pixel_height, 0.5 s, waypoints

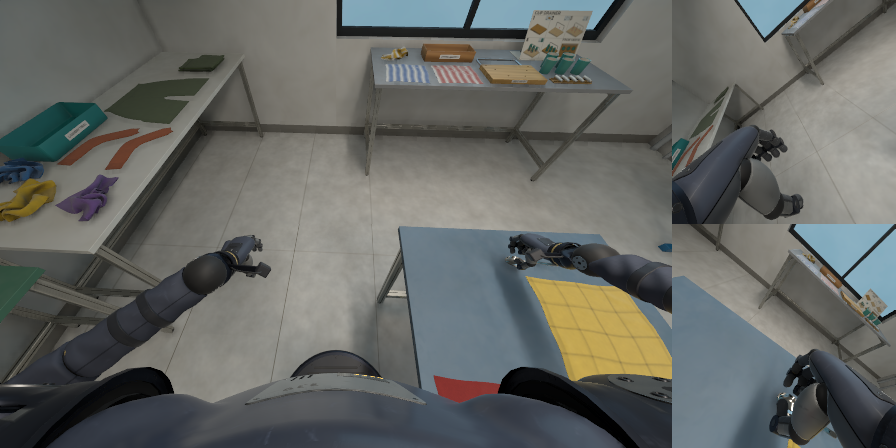R 559 638 328, 0 100 1, 7 -1 100, 9, tips 17 28 105, 19 61 105, 6 44 72, -10 40 65, -21 39 58. L -235 591 293, 0 100 9, 0 9 -100, 63, tips 14 -8 124, 21 -86 125, 4 -86 125, -12 -86 122, -27 -88 109. Base. Head 0 54. Camera 715, 0 81 58, 100 0 0

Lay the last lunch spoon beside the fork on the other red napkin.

R530257037500500500499t500502501i499503502m500500502r500500501l500500501 L254260124500500500501t500500500i500500500m500500500r500500500l500501500 B500500500 E500500
